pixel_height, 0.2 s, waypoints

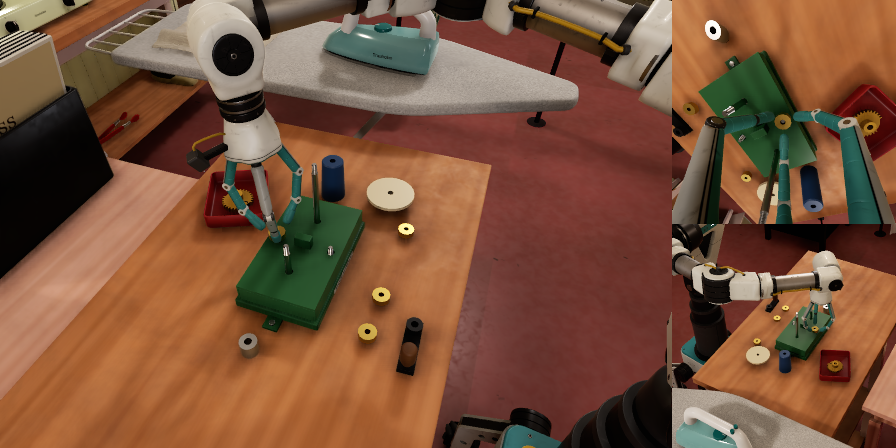R -102 525 529, 10 99 -3, -20 5 98, 34, tips 0 -24 200, 20 12 199, -20 12 199. Camera 598, -1 70 71, 100 1 0

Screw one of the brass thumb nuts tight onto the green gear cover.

R273225074492430502499t500500500i500500500m500500500
